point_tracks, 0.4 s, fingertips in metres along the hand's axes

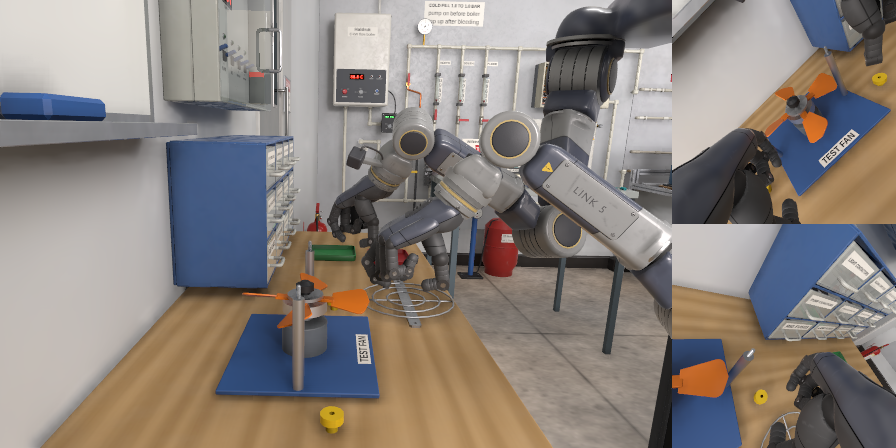R 31 41 856, -2 98 20, -68 -16 71, 25, tips 16 19 107, 17 73 108, 6 44 75, -10 40 66, -21 39 59. L 94 93 633, -2 98 21, 99 5 -16, 25, tips 16 -18 107, 17 -73 108, 6 -43 75, -10 -40 66, -21 -39 59. Base. Camera 359, 2 -98 -21
0: (353.5, 180.3, 0.832)
1: (360.4, 247.6, 0.840)
2: (343.2, 242.9, 0.872)
3 thumb: (0.016, 0.019, 0.107)
4 index: (0.017, 0.073, 0.108)
5 middle: (0.006, 0.044, 0.075)
6 ring: (-0.010, 0.040, 0.066)
7 little: (-0.021, 0.039, 0.059)
10: (408.0, 204.6, 0.609)
11: (420.5, 292.5, 0.630)
12: (387.1, 290.0, 0.637)
13 thumb: (0.016, -0.018, 0.107)
14 index: (0.017, -0.073, 0.108)
15 middle: (0.006, -0.043, 0.075)
16 ring: (-0.010, -0.040, 0.066)
17 little: (-0.021, -0.039, 0.059)
base: (0.000, 0.000, 0.000)

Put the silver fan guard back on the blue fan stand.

0: (377.9, 196.8, 0.934)
1: (383.2, 255.4, 0.952)
2: (367.9, 253.2, 0.966)
3 thumb: (0.017, 0.028, 0.105)
4 index: (0.018, 0.064, 0.105)
5 middle: (0.006, 0.044, 0.072)
6 ring: (-0.010, 0.040, 0.064)
7 little: (-0.021, 0.039, 0.057)
10: (414.6, 222.1, 0.710)
11: (422.4, 296.8, 0.733)
12: (397.9, 295.4, 0.737)
13 thumb: (0.016, -0.023, 0.106)
14 index: (0.017, -0.069, 0.107)
15 middle: (0.006, -0.043, 0.074)
17 little: (-0.022, -0.039, 0.059)
